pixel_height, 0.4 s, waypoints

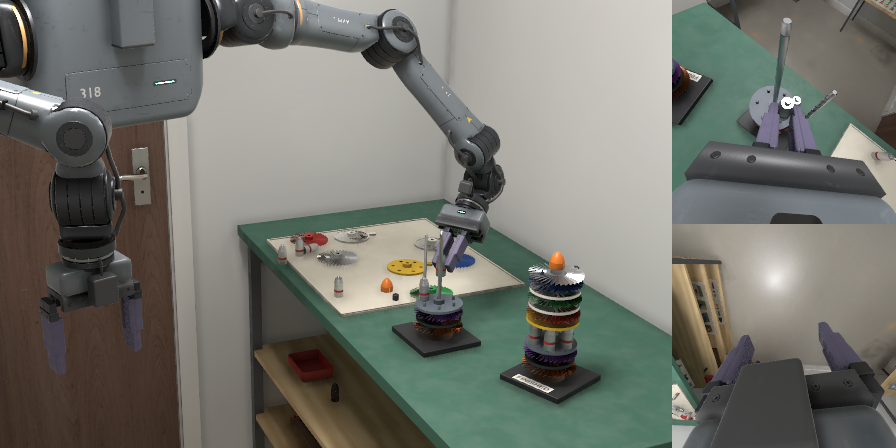R -305 584 1172, 0 100 0, -78 0 -62, 94. L 219 741 1882, -44 64 -63, -82 0 57, 18. Base. Camera 893, 0 33 94, 100 0 0

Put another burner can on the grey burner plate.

R095349309 L442275123500502500482 B500500500
